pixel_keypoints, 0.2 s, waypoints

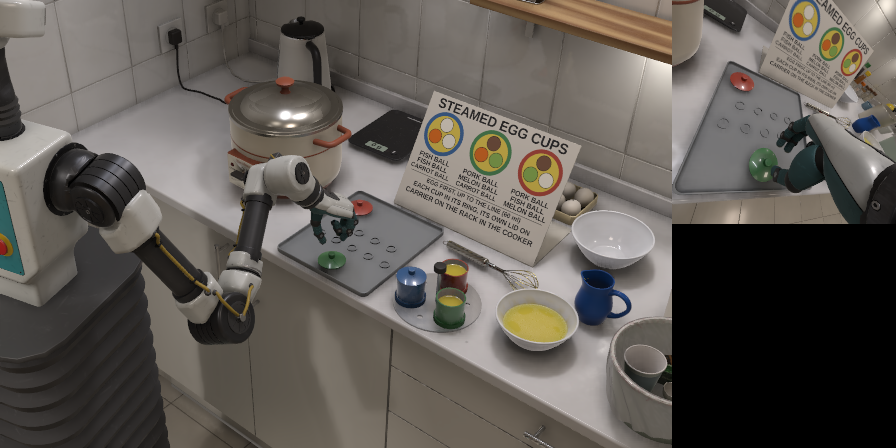R -8 25 1926, 0 81 59, 89 -27 38, 28, tips 15 26 124, 24 69 125, 6 68 125, -10 40 66, -21 39 60. Base. Camera 1236, 0 -81 -59

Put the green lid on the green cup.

R495447500484522500506510501t500500500i500500500m500499500r500500499l500500500 B500500500
